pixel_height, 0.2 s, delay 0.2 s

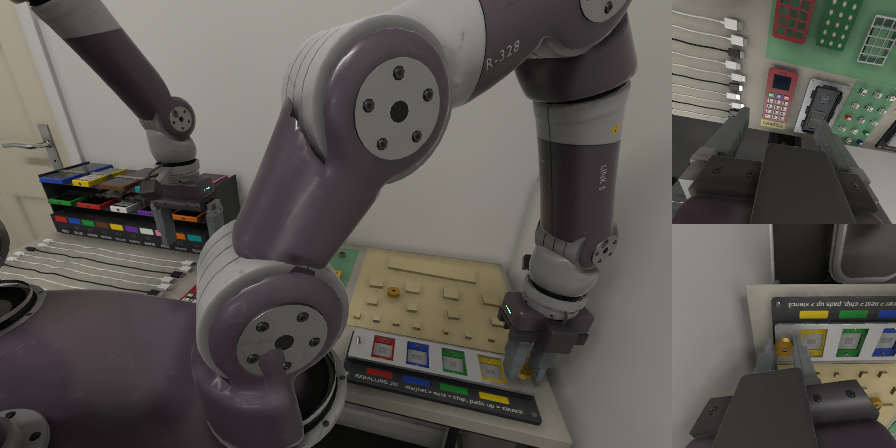R 286 400 336, 0 100 0, -100 0 7, 25. L -268 294 530, 0 100 0, 98 0 -22, 94. Base. Camera 438, 0 44 90, 100 -1 0

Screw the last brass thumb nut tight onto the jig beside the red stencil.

R522366038500500500515 L193239144 B500500500
